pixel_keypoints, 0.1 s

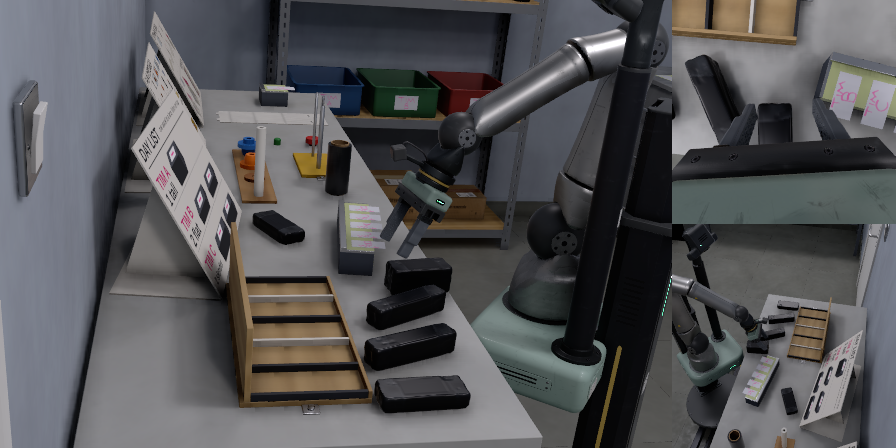R 108 32 1519, -49 85 18, -34 -37 86, 68. Base. Camera 1472, 8 -93 -37

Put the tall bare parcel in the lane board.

R597444500574545501555516501 B500500500
